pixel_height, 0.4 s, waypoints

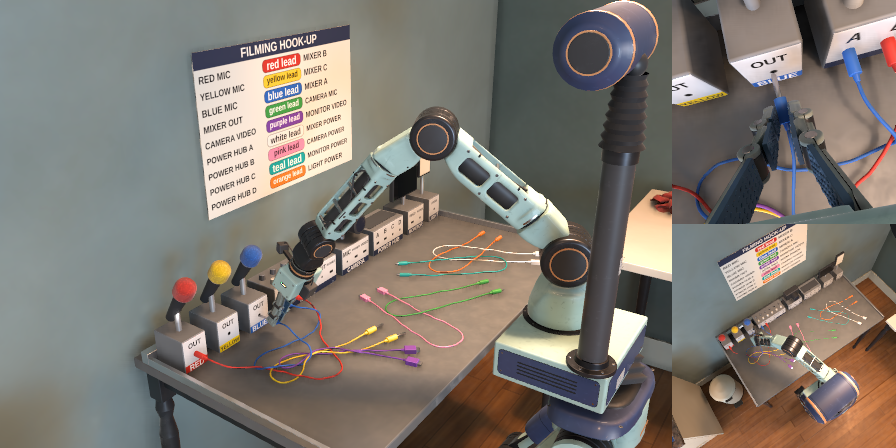R -168 841 1441, -39 86 32, 61 -2 79, 12. Base. Camera 899, -1 39 92, 100 3 0

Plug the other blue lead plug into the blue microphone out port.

R273314057500500500488
